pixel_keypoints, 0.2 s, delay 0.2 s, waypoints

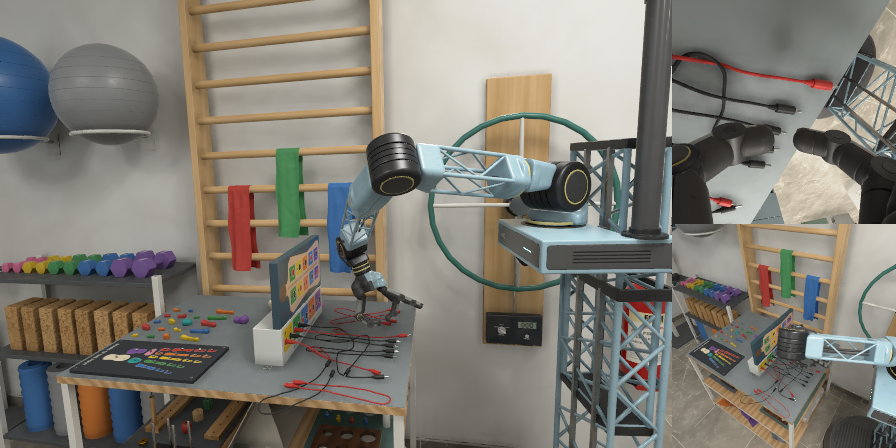R 157 323 1381, 38 92 0, 92 -38 10, 16, tips 0 -21 158, 30 124 157, 0 18 160, -30 125 157. Camera 1394, -4 -99 -15

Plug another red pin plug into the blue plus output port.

R534589533544639533549634537t500500500i500500500m500500500r500500500
